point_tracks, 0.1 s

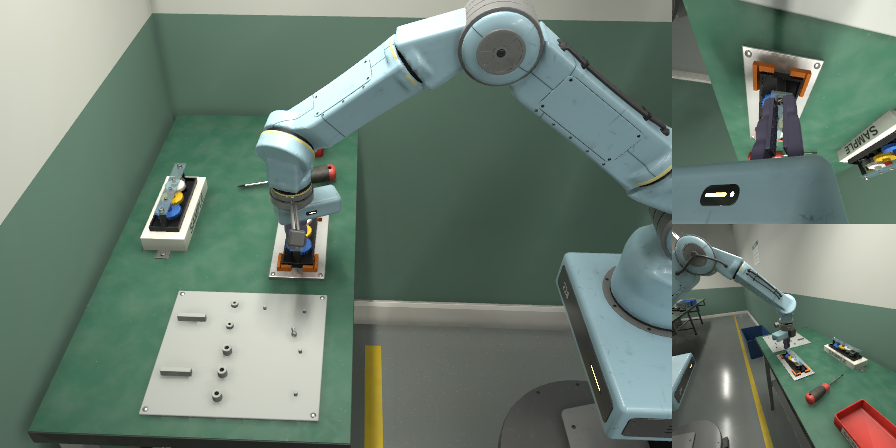R -70 27 1021, 0 76 65, -94 22 -26, 7. Base. Camera 741, 0 -76 -65
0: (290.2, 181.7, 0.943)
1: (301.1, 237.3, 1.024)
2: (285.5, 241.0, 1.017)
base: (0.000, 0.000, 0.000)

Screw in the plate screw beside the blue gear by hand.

0: (289.9, 181.5, 0.945)
1: (299.1, 239.2, 1.022)
2: (287.1, 238.4, 1.024)
